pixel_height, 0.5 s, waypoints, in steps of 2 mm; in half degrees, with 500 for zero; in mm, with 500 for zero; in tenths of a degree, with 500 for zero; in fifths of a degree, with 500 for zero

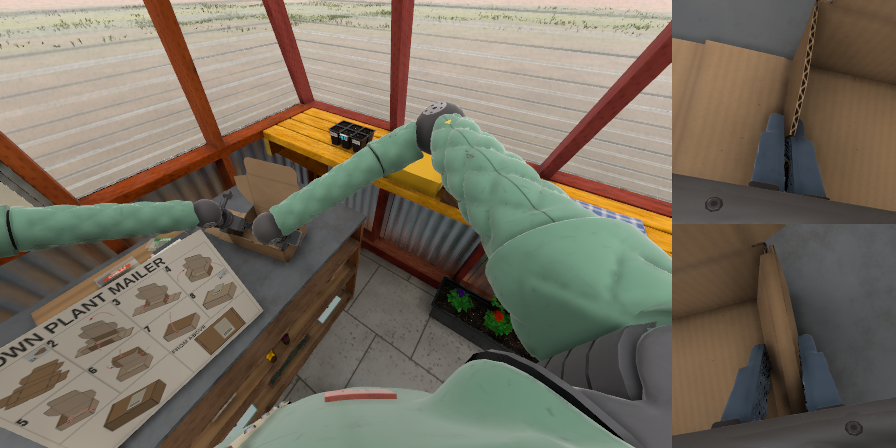R -145 638 515, 18 84 52, 93 3 -37, 23. L -349 655 593, 21 82 53, 93 0 -38, 3. Base. Head -13 47. Camera 1478, 0 74 68, 100 -1 0

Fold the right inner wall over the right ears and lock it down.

R296237421499501497491 L246225410501501499497 B500500500
